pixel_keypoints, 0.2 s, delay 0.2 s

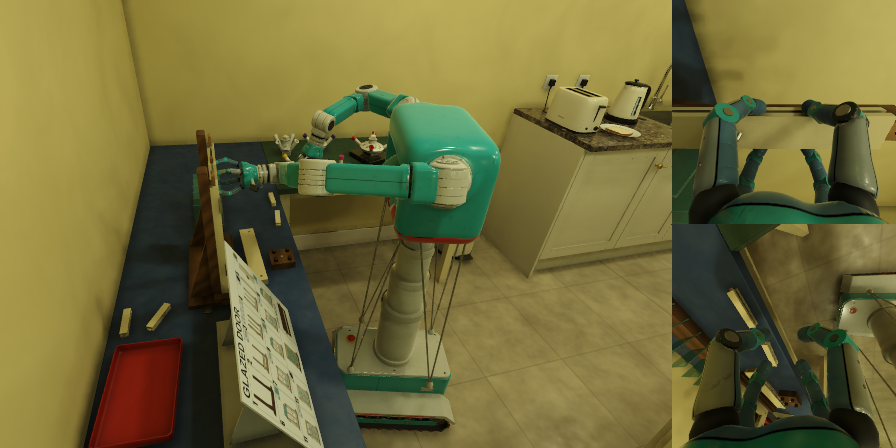R -122 -198 1560, -35 85 38, 63 52 -57, 44, tips 0 -29 123, 29 0 123, 0 28 123, -29 0 123. L -365 -139 1200, -95 11 -28, 26 -21 -94, 55, tips 0 34 122, 34 0 123, 0 -35 123, -35 0 123. Base. Camera 1585, 7 -83 -55

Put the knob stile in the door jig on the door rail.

R478381500463417502474430498t500500500i500500500m500500500r500500500 L419425500379423497379437504t500505500i505500500m500495500r495500500 B500500500
